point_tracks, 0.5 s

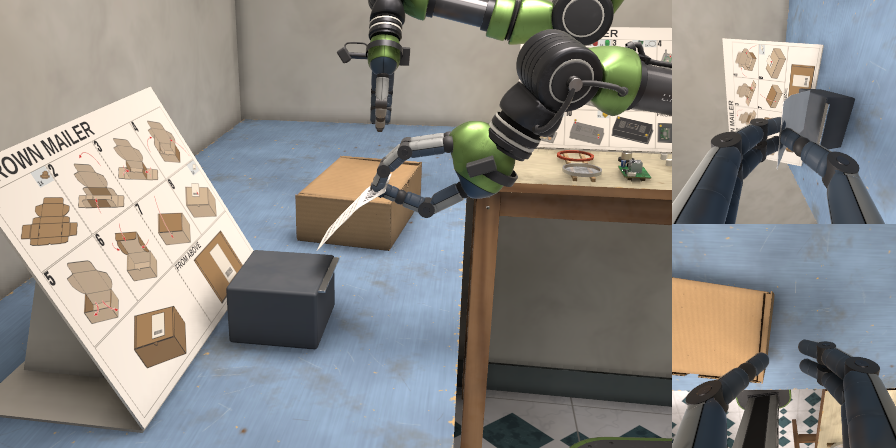R 83 -195 1375, -3 92 39, 7 -39 92, 31, tips 0 -25 146, 12 24 147, -12 24 147. L 61 -45 890, -92 27 28, 34 90 27, 0, tips 0 4 143, 12 -7 146, -12 -7 146. Base. Camera 1252, -1 -94 -35
0: (383.2, 52.6, 1.328)
1: (379.2, 121.4, 1.352)
2: (379.6, 114.3, 1.399)
3: (0.000, -0.025, 0.146)
4: (0.012, 0.024, 0.147)
5: (-0.012, 0.024, 0.147)
10: (483.2, 156.6, 0.857)
11: (388.4, 193.4, 0.893)
12: (383.0, 178.2, 0.888)
13: (0.000, 0.004, 0.143)
14: (0.012, -0.007, 0.146)
15: (-0.012, -0.007, 0.146)
base: (0.000, 0.000, 0.000)

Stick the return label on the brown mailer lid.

0: (383.3, 52.7, 1.329)
1: (379.3, 121.5, 1.352)
2: (379.7, 114.4, 1.399)
4: (0.012, 0.023, 0.147)
10: (466.4, 126.8, 0.978)
11: (384.5, 160.3, 1.019)
12: (379.6, 146.9, 1.014)
13: (0.000, -0.018, 0.131)
14: (0.012, 0.016, 0.134)
15: (-0.012, 0.016, 0.133)
